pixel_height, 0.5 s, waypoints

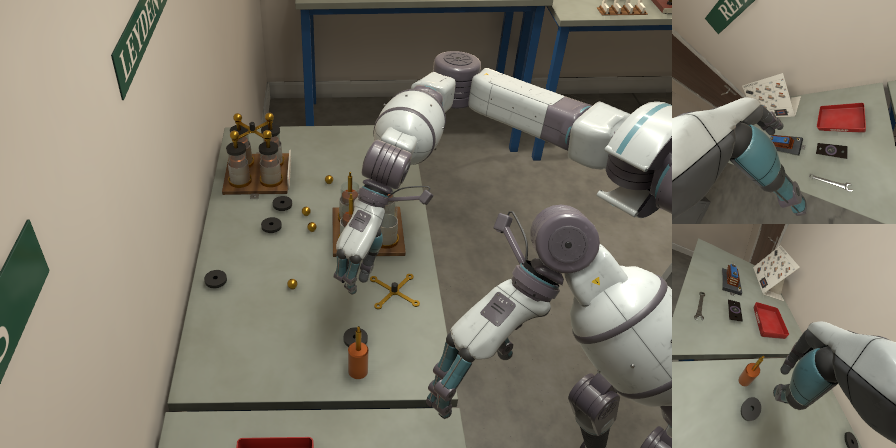R 33 1037 1029, -4 100 -5, -59 -6 -80, 10, tips 21 37 153, 23 79 155, 8 54 93. L 193 842 637, 0 100 0, 79 0 62, 119, tips 22 14 152, 30 -130 154, 6 -130 154. Base. Camera 1243, -1 65 76, 100 1 0

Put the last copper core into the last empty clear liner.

R359314181499500501501i500500500m500500500 L472374401500500500500 B500500500
